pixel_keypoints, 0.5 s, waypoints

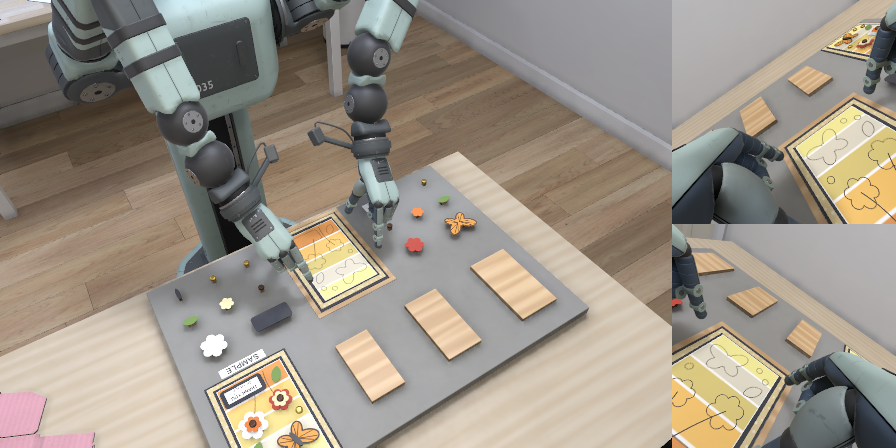R -66 54 851, 32 51 80, 52 61 -60, 54, tips 12 -6 105, 12 85 105, 5 36 63, -8 34 55. L 47 2 893, -23 77 59, -52 -61 60, 55, tips 13 7 104, 13 -85 105, 5 -37 62, -9 -34 55. Base. Camera 1516, -5 -68 -73

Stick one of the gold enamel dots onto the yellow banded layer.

R426491500447525502470574498t500496499i500504499m500500500r500500500 L547412500514479502540523498t500503499i500496498m500500500r500500500 B500500500
